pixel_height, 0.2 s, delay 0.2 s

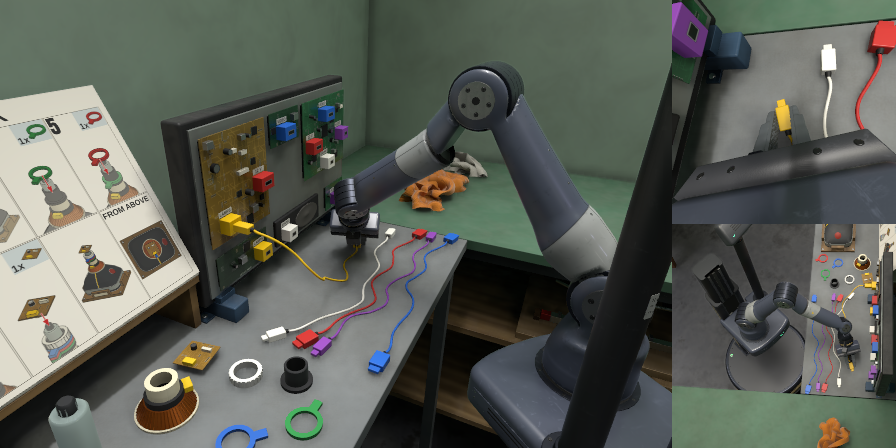R 53 536 1019, 10 76 64, 99 1 -16, 19. Camera 552, 0 44 90, 100 0 0

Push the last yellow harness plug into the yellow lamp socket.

R355236027500495500481
